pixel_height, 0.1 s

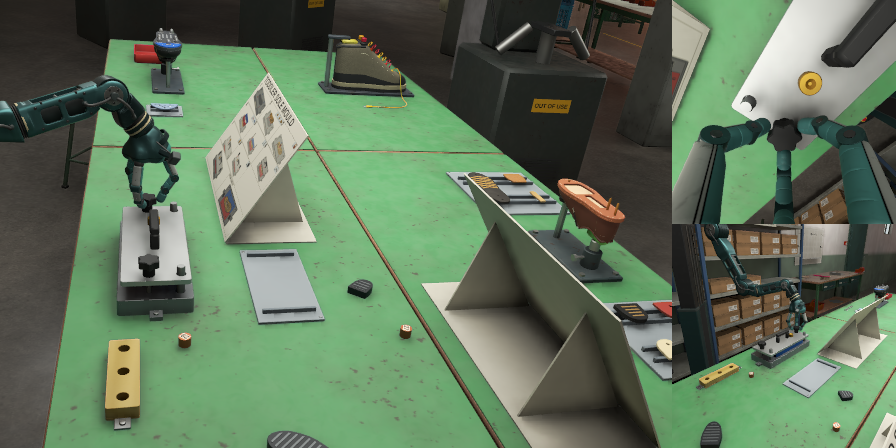R -340 643 1348, 0 100 0, -93 0 -37, 38, tips 0 -27 152, 24 14 152, -24 14 152. Base. Camera 746, 5 44 90, 99 -11 0

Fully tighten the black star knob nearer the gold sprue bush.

R146196102500500500496t500504500i502502501m506497501 B500500500
